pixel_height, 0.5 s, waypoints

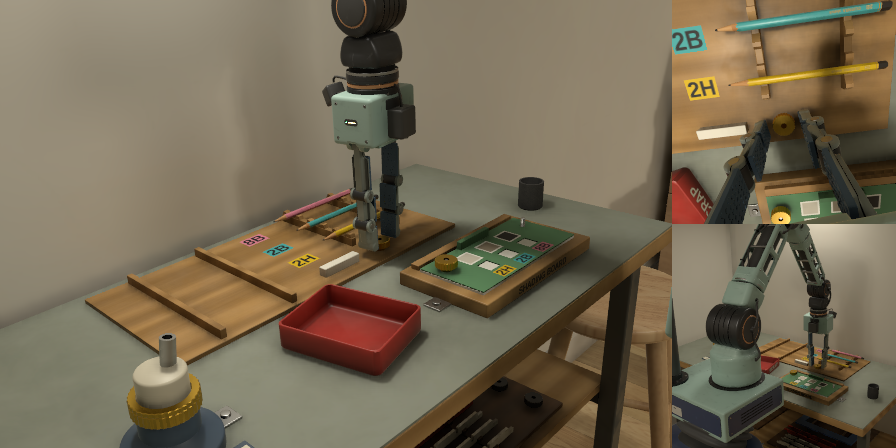R 36 359 834, 1 100 0, 61 0 79, 38. Base. Camera 396, -2 39 92, 100 6 0

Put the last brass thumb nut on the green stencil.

R378229033500500500476 B500500500
